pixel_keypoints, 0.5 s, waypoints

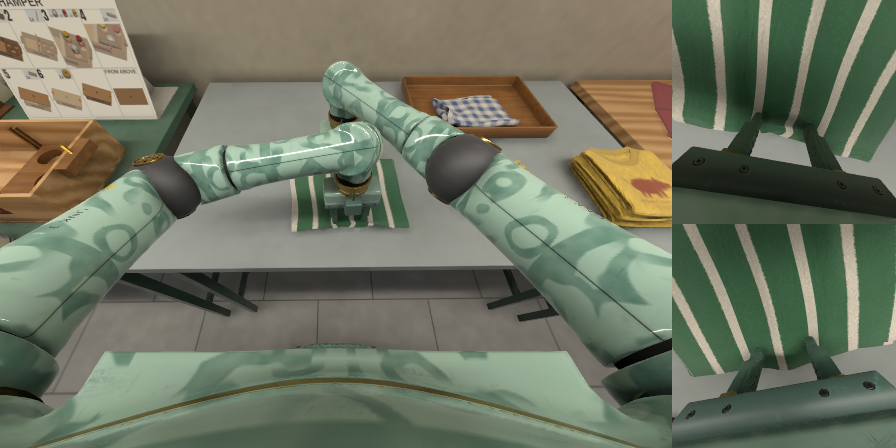R 19 -171 627, 0 49 87, -100 6 -3, 58. L 32 -16 538, 0 50 86, 100 -5 3, 58. Base. Head 0 60. Camera 1272, 0 -50 -87

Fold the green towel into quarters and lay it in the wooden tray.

R507355511517409508494411509 L515442514525489510498492510 B500501500
